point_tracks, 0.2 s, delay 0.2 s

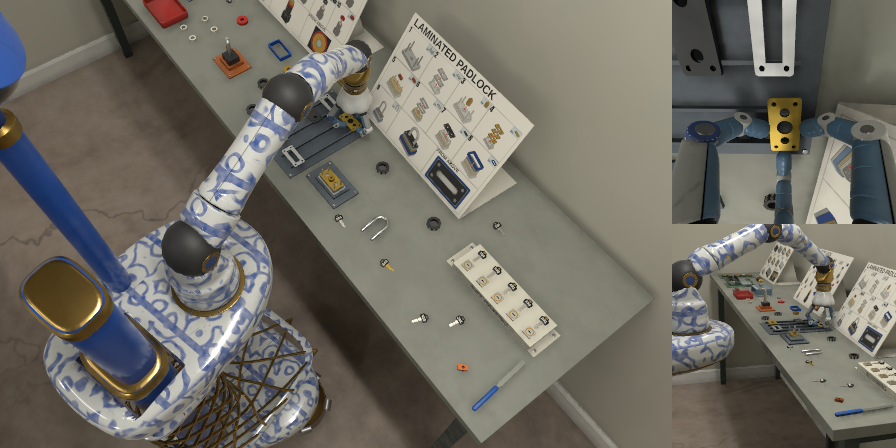R 46 -265 1607, 0 50 87, 99 -9 5, 36, tips 0 -25 133, 23 13 133, -23 13 133. Base. Camera 1285, 0 -49 -87
0: (353.4, 93.9, 1.503)
1: (341.8, 125.4, 1.605)
2: (362.5, 123.7, 1.608)
3: (0.000, -0.025, 0.133)
4: (0.023, 0.013, 0.133)
5: (-0.023, 0.013, 0.133)
base: (0.000, 0.000, 0.000)

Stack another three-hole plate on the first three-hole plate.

0: (353.5, 93.9, 1.503)
1: (345.0, 125.1, 1.606)
2: (359.3, 124.0, 1.608)
3: (0.000, -0.024, 0.132)
4: (0.019, 0.011, 0.131)
5: (-0.019, 0.011, 0.132)
